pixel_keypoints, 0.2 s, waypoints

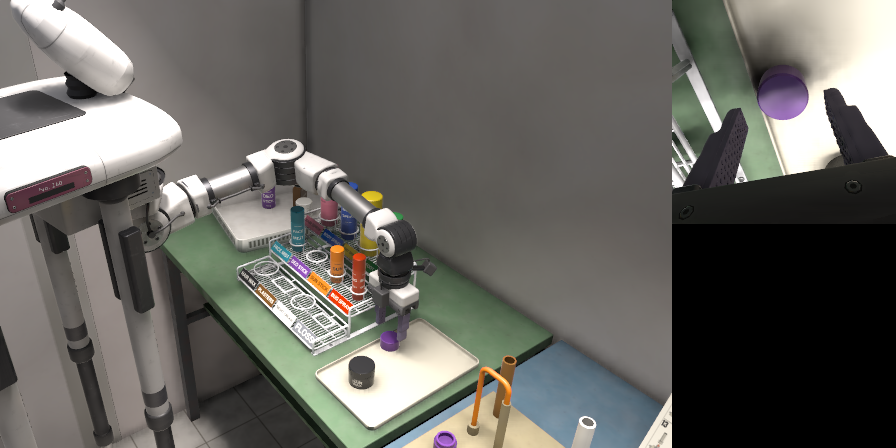R 120 224 1397, 0 87 50, 59 41 -69, 60. Base. Camera 958, 1 -86 -51

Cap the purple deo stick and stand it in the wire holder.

R555589503542641503566669503 B500500500
